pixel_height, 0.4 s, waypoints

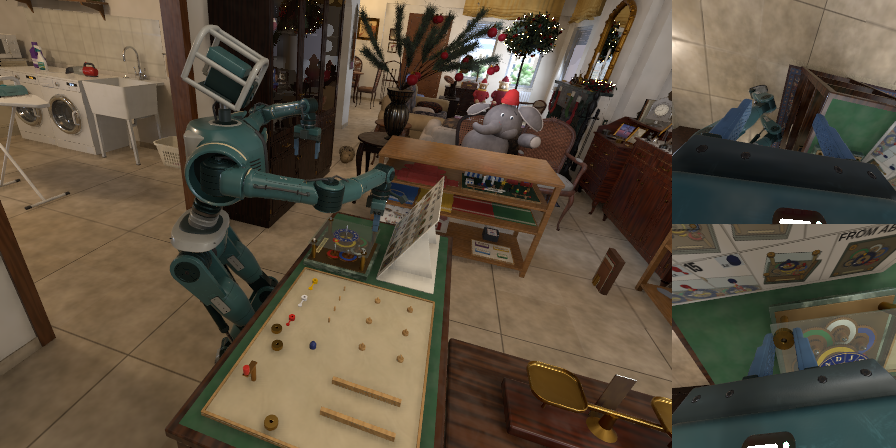R 202 608 1140, 1 100 1, -23 1 -97, 26. L -91 474 1522, 0 100 -1, 95 0 -31, 86. Base. Camera 714, 4 47 88, 100 -9 0

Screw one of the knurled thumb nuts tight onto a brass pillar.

R375225108502604502474 L305153240
